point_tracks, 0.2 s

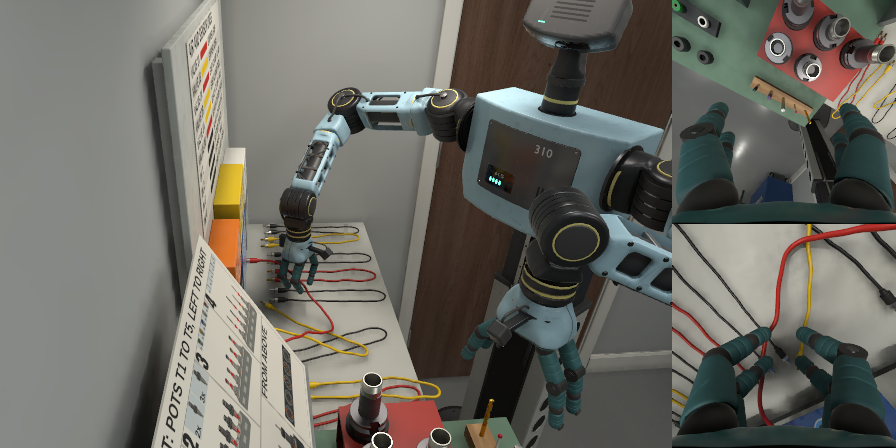R -93 146 1257, -3 87 49, -50 41 -76, 25, tips 19 -21 131, 19 20 131, -19 21 131, -19 -21 131. L 232 193 638, -5 87 50, -60 -42 68, 112, tips 19 66 131, 19 -66 131, -19 -66 131, -19 66 131. Base. Camera 1646, 5 -87 -49
0: (297.7, 240.3, 1.198)
1: (302.8, 277.0, 1.274)
2: (292.8, 285.9, 1.239)
3: (0.019, -0.021, 0.131)
4: (0.019, 0.020, 0.131)
5: (-0.019, 0.021, 0.131)
6: (-0.019, -0.021, 0.131)
10: (541.4, 300.4, 0.579)
11: (476.5, 344.5, 0.683)
12: (564.4, 410.0, 0.594)
13: (0.019, 0.066, 0.131)
14: (0.019, -0.066, 0.131)
15: (-0.019, -0.066, 0.131)
16: (-0.019, 0.066, 0.131)
base: (0.000, 0.000, 0.000)

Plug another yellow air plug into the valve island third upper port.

0: (281.3, 250.2, 1.211)
1: (287.3, 286.0, 1.287)
2: (276.8, 294.9, 1.253)
4: (0.019, 0.021, 0.131)
5: (-0.019, 0.021, 0.132)
10: (541.2, 300.5, 0.579)
11: (476.4, 344.6, 0.683)
12: (564.3, 410.1, 0.594)
